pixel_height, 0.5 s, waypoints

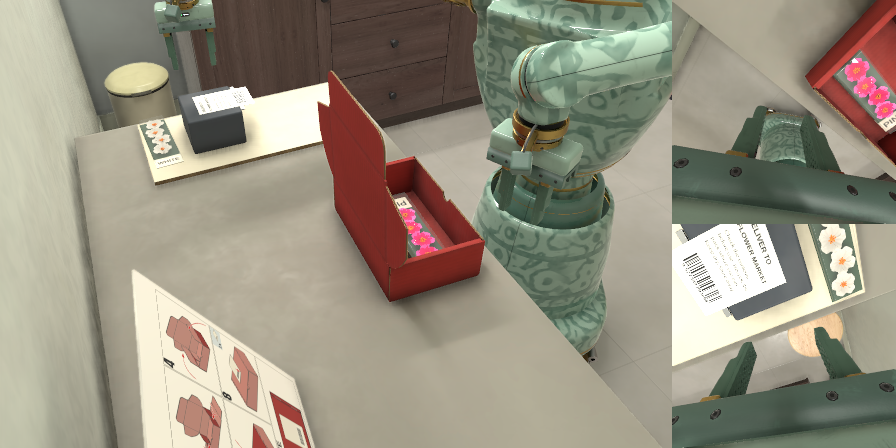R -315 565 1183, 0 100 -1, -97 0 -22, 67. L 250 563 675, 0 100 0, -75 0 66, 40. Base. Camera 703, -2 66 76, 100 3 0

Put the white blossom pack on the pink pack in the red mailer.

R193060138500500500500 L520207140 B507403604
